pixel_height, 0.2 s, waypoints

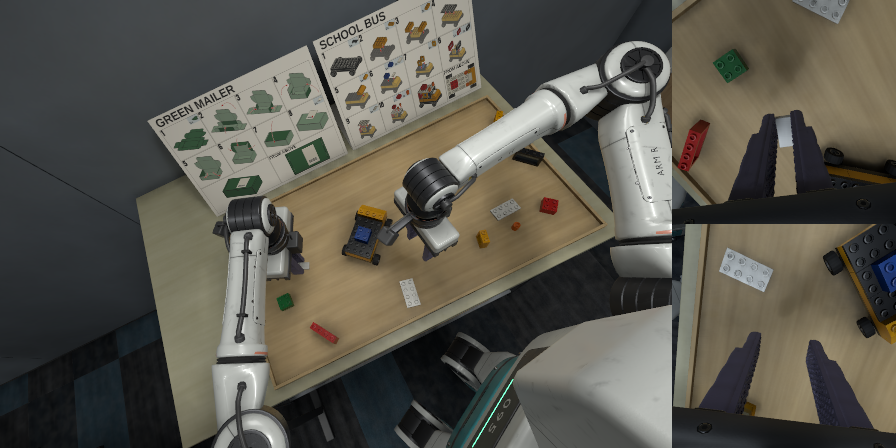R 62 698 248, 0 100 1, -48 0 88, 46. L -208 696 216, 0 100 0, 0 0 100, 15. Base. Camera 811, -16 90 40, 98 17 0

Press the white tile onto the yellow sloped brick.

R420243114500501501500 L298264115500501500485 B500500455
